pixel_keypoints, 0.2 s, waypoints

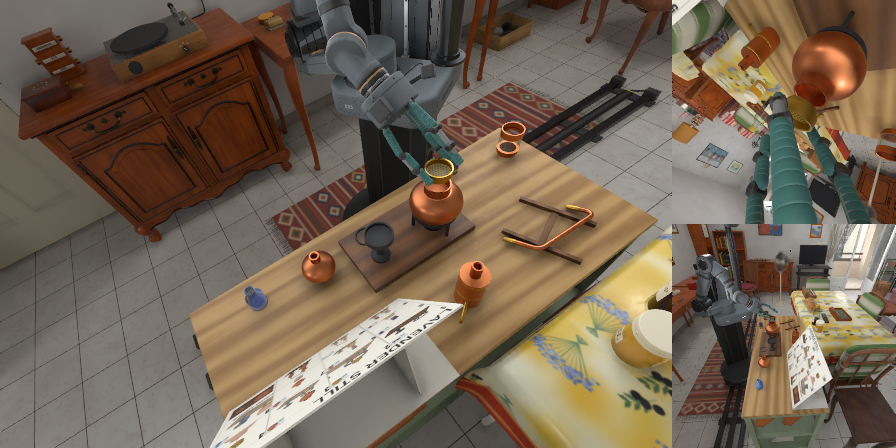R 218 -119 674, 66 74 8, -30 16 94, 68. Base. Camera 722, -16 -59 -79

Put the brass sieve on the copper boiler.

R568346506618403511594422502
